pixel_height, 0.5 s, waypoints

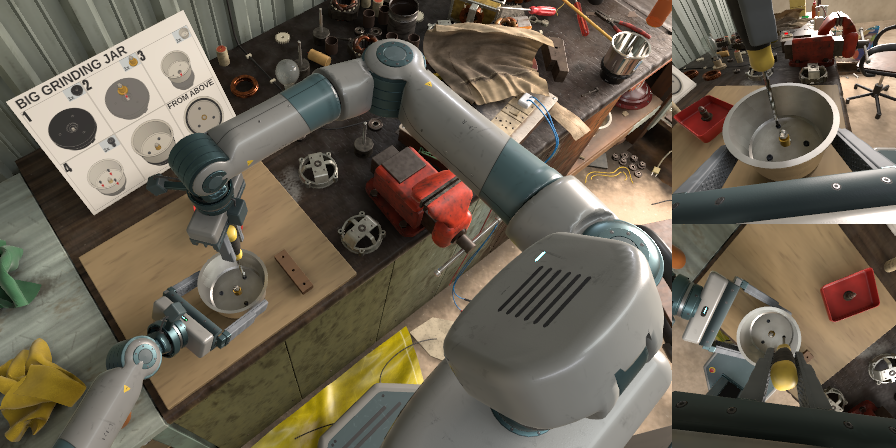R -191 874 431, 0 100 0, 25 0 97, 32. L -202 1011 402, 52 50 69, 80 0 -61, 121. Base. Camera 1080, 0 88 48, 100 0 0

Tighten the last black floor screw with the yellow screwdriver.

R232246200500588500468 L236287069500500500491 B500500500
